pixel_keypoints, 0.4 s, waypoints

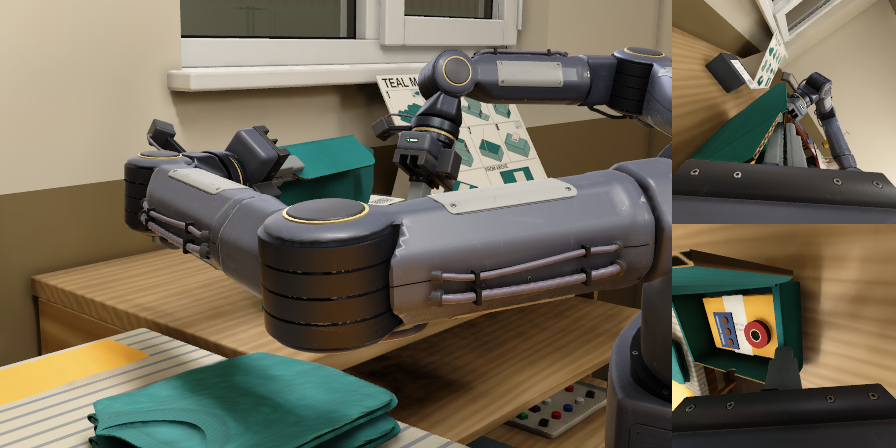R 103 5 1217, -24 95 -19, 46 29 84, 0. L -55 -66 1051, 53 -16 83, 54 -70 -48, 2. Base. Camera 326, 1 -98 -20

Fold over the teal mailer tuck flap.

R592389501571507502576514502 L391433498463391494445436504 B500500500
